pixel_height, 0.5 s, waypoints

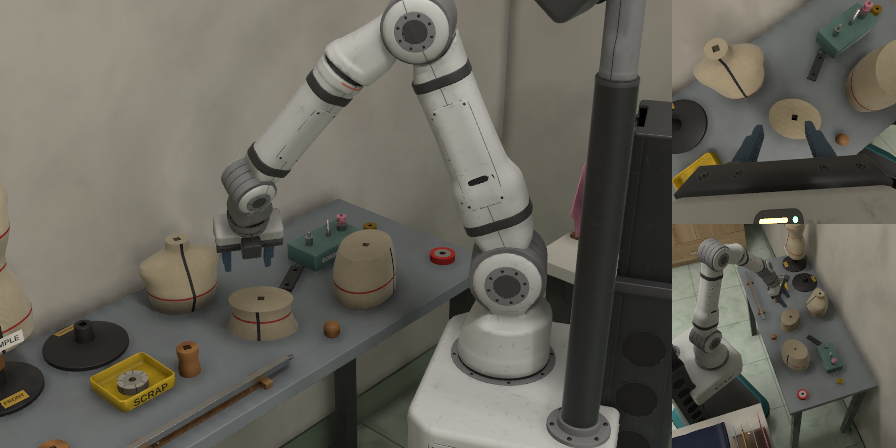R -172 826 1495, -10 87 48, 98 0 22, 58. Base. Camera 984, -1 45 89, 100 2 0

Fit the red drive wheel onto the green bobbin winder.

R339224163501538499500 B500500500
